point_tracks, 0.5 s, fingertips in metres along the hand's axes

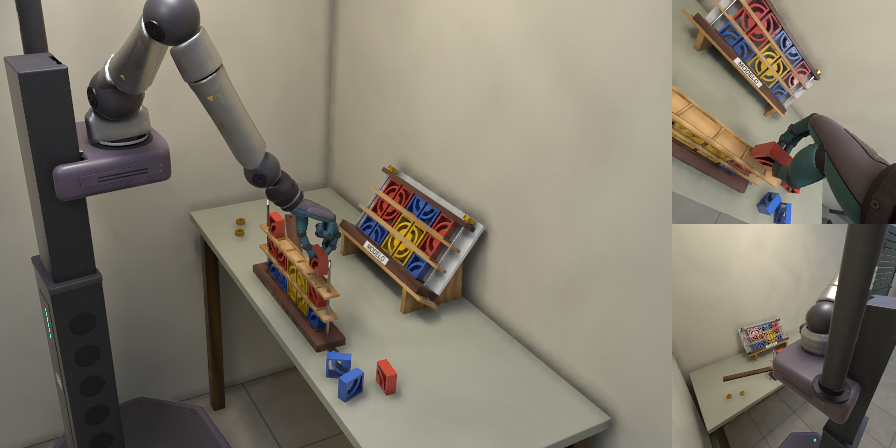R -39 59 1521, 10 96 28, 88 -21 42, 18, tips 15 30 124, 23 62 125, 7 63 125, -10 43 56, -22 42 51. Base. Camera 960, 4 -89 -45
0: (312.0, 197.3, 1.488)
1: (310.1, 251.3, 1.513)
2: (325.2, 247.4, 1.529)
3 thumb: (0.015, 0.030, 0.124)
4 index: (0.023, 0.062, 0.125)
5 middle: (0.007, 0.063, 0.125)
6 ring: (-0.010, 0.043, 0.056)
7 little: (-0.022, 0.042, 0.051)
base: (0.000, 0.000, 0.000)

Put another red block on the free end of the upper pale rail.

0: (312.6, 199.2, 1.487)
1: (313.6, 252.4, 1.515)
2: (322.9, 250.0, 1.525)
3 thumb: (0.016, 0.039, 0.122)
4 index: (0.023, 0.057, 0.124)
5 middle: (0.006, 0.059, 0.124)
6 ring: (-0.010, 0.042, 0.056)
7 little: (-0.021, 0.042, 0.051)
